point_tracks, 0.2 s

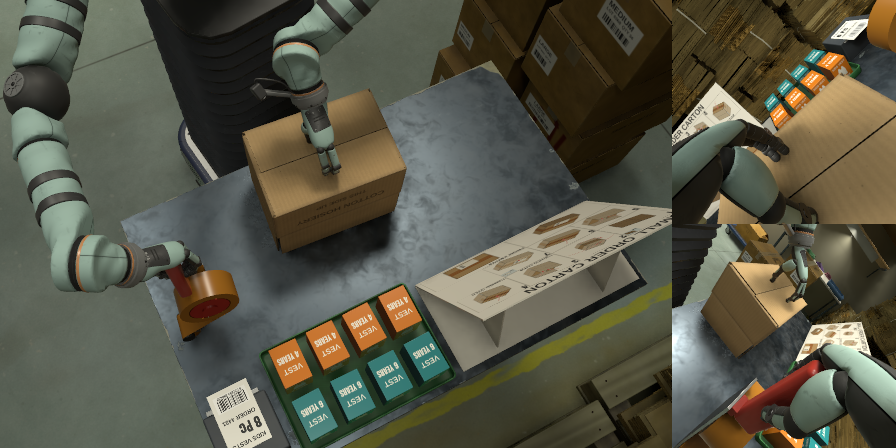R -259 76 1077, 0 41 91, 89 -41 19, 15, tips 14 25 104, 14 53 105, 2 53 105. L -32 -128 1223, -2 38 92, -49 -81 32, 60, tips 11 -3 105, 18 -75 106, 4 -77 105. Base. Camera 2092, 2 -37 -93
0: (157.1, 241.0, 0.967)
1: (164.6, 274.6, 1.073)
2: (185.1, 265.4, 1.080)
3: (0.014, 0.025, 0.104)
4: (0.014, 0.053, 0.105)
5: (0.002, 0.053, 0.105)
10: (317.3, 119.2, 1.112)
11: (307.1, 137.0, 1.236)
12: (328.1, 170.6, 1.210)
13: (0.011, -0.003, 0.105)
14: (0.018, -0.075, 0.106)
15: (0.004, -0.077, 0.105)
base: (0.000, 0.000, 0.000)

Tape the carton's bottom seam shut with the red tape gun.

0: (156.2, 239.7, 0.950)
1: (168.1, 271.3, 1.058)
2: (180.3, 265.8, 1.062)
3: (0.016, 0.058, 0.088)
4: (0.017, 0.031, 0.094)
5: (0.003, 0.043, 0.100)
10: (316.9, 120.6, 1.120)
11: (306.8, 137.8, 1.244)
12: (328.4, 171.9, 1.217)
13: (0.012, -0.003, 0.105)
14: (0.018, -0.076, 0.106)
